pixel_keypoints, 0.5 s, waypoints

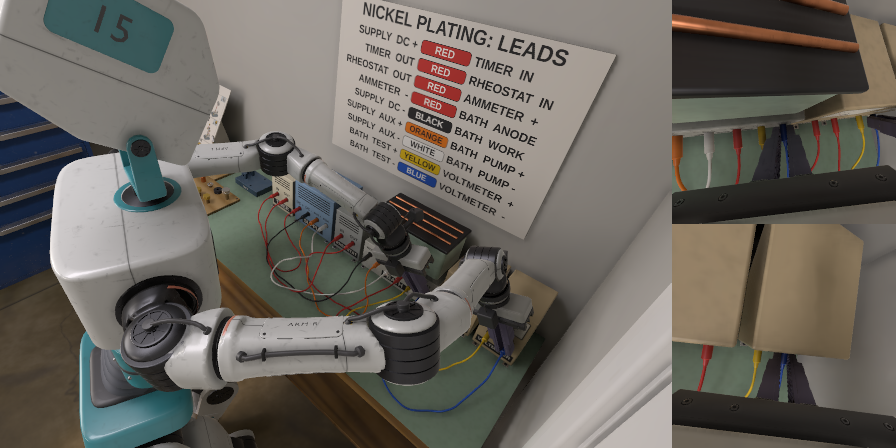R 369 268 847, 37 76 53, 71 14 -69, 10. L 211 167 956, 44 68 59, 70 15 -69, 11. Base. Camera 778, 7 -78 -63

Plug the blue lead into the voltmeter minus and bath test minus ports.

R657629498655675504676687492 L568555497591604492575596503 B500500500
